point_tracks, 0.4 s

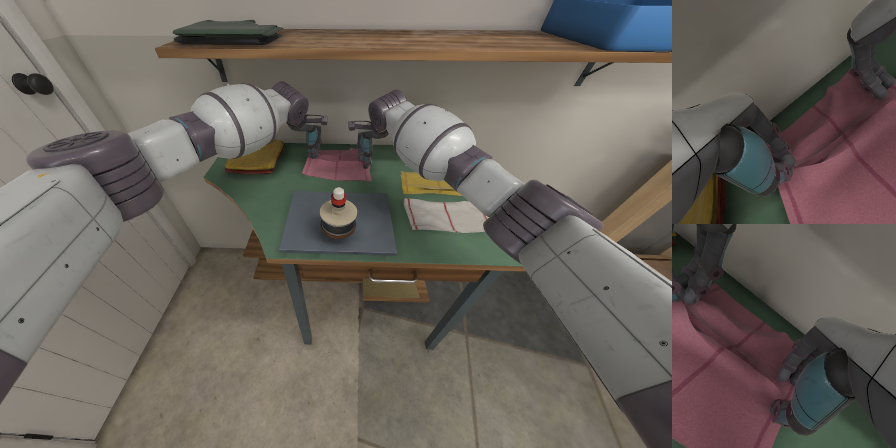R 106 -234 893, 0 69 72, -11 -72 69, 30, tips 22 36 152, 29 84 154, 6 89 153. L -84 -260 891, 0 66 75, -20 73 -65, 0, tips 21 -55 151, 30 -66 154, 6 -68 153. Base. Head 2 46. Camera 1240, 0 -70 -72
0: (367.0, 127.8, 0.807)
1: (365.1, 163.3, 0.876)
2: (362.5, 156.1, 0.910)
3: (0.022, 0.036, 0.152)
4: (0.029, 0.084, 0.154)
5: (0.006, 0.089, 0.153)
10: (309.6, 120.5, 0.802)
11: (311.4, 153.9, 0.885)
12: (312.8, 151.0, 0.898)
13: (0.021, -0.055, 0.151)
14: (0.030, -0.066, 0.154)
15: (0.006, -0.068, 0.153)
base: (0.000, 0.000, 0.000)
head: (0.035, 0.802)

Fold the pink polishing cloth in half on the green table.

0: (367.0, 128.1, 0.808)
1: (364.8, 162.9, 0.880)
2: (362.7, 157.1, 0.908)
3: (0.022, 0.041, 0.152)
4: (0.029, 0.078, 0.153)
5: (0.006, 0.084, 0.154)
13: (0.024, -0.069, 0.145)
14: (0.029, -0.054, 0.149)
15: (0.006, -0.063, 0.151)
